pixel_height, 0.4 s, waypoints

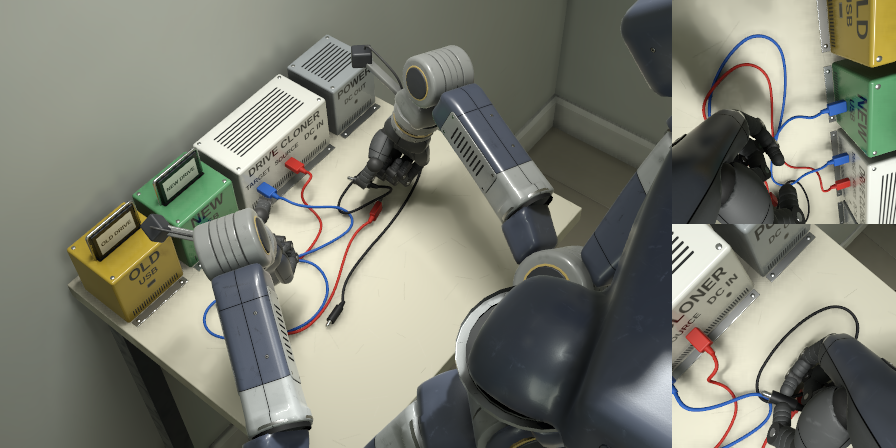R -43 1061 905, -58 70 -42, 22 63 75, 1, tips 18 35 106, 19 56 108, 6 45 63, -10 43 56, -22 41 52. L -163 993 797, 20 30 93, 16 -95 28, 10, tips 18 -29 106, 18 -65 108, 6 -43 74, -10 -41 66, -22 -39 60. Base. Camera 1112, -6 78 62, 100 7 0

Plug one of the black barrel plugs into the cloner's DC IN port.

R348162035489538490499t501505498i501494497m500500500r500500500l500500500 L266221119500500500501t500500500i500500500m500500500r500500500l501499500 B500500500
